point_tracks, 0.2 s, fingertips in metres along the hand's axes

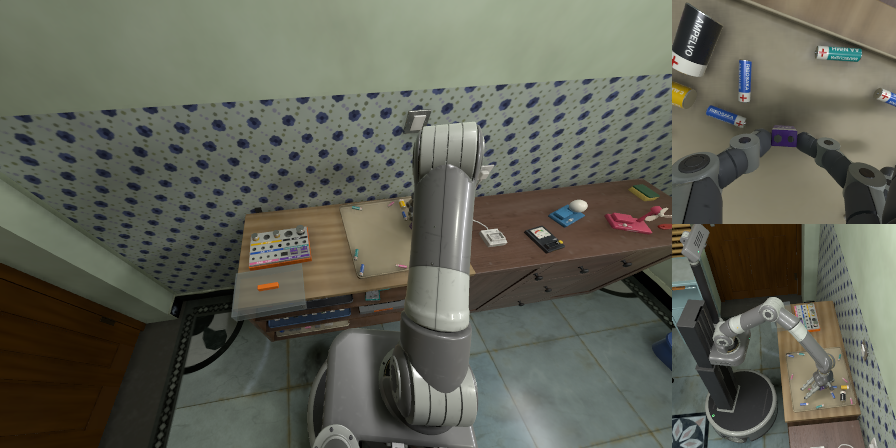R 343 -13 957, 0 63 78, 43 70 -56, 23, tips 0 -24 176, 30 119 162, 0 22 178, -30 115 165. Base. Camera 1652, 0 -62 -78
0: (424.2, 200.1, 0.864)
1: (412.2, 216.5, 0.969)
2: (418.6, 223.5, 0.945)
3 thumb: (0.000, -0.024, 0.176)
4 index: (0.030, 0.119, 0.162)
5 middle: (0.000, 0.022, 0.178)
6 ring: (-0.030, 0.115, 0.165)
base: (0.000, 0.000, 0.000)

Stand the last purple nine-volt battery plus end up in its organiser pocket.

0: (419.3, 197.3, 0.839)
1: (408.7, 215.6, 0.941)
2: (413.2, 220.0, 0.926)
3 thumb: (0.000, -0.022, 0.175)
4 index: (0.030, 0.115, 0.165)
5 middle: (0.000, 0.018, 0.176)
6 ring: (-0.030, 0.117, 0.164)
